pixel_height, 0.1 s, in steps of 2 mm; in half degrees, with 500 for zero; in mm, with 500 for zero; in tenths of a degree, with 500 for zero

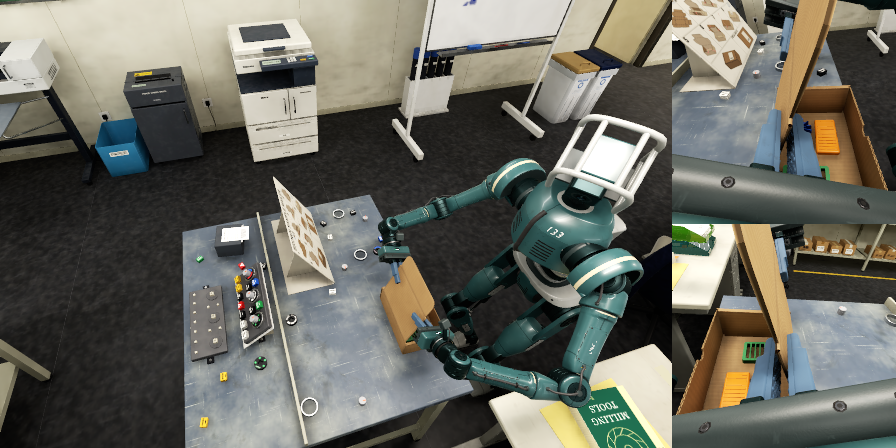R 234 1071 727, 14 33 -93, -91 -33 -25, 8. L 273 1068 581, -34 32 88, 92 32 24, 8. Base. Camera 2009, 1 73 68, 100 -1 0

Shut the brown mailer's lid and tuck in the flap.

R403280465494501521492 L421316464495499520492 B500500500
